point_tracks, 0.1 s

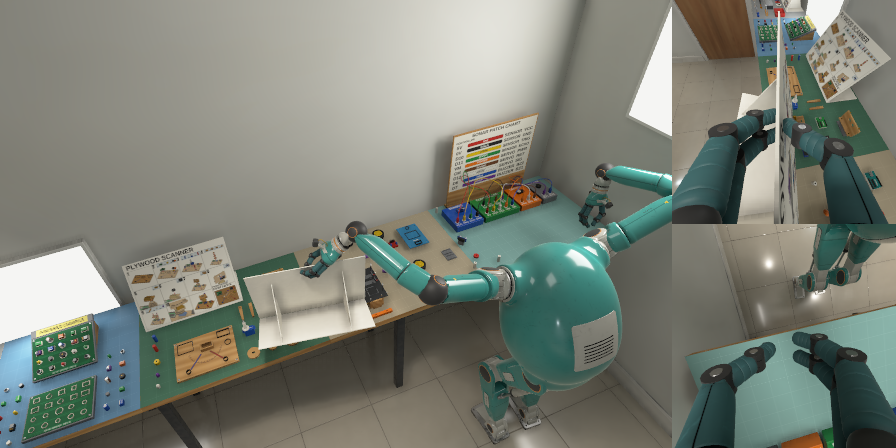R 1096 -4 1864, 0 89 46, -98 9 -16, 18, tips 0 -18 146, 12 17 146, -12 17 147. L -104 159 1488, -73 57 38, -13 -66 74, 0, tips 0 5 145, 12 -11 145, -12 -7 145. Base. Camera 2305, -8 -75 -66
0: (596.6, 196.5, 1.809)
1: (592.9, 221.6, 1.867)
2: (585.1, 222.4, 1.861)
3: (0.000, -0.018, 0.146)
4: (0.012, 0.017, 0.146)
5: (-0.012, 0.017, 0.147)
10: (329.9, 250.2, 1.443)
11: (304.5, 267.2, 1.496)
12: (305.0, 271.4, 1.481)
13: (0.000, 0.005, 0.145)
14: (0.012, -0.011, 0.145)
15: (-0.012, -0.007, 0.145)
base: (0.000, 0.000, 0.000)

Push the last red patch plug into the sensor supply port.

0: (596.7, 196.5, 1.809)
1: (593.0, 221.7, 1.867)
2: (585.2, 222.4, 1.861)
5: (-0.012, 0.018, 0.146)
10: (333.6, 247.6, 1.450)
11: (308.2, 263.5, 1.506)
12: (308.4, 267.8, 1.491)
13: (0.000, -0.022, 0.127)
14: (0.012, 0.009, 0.135)
15: (-0.012, 0.021, 0.128)
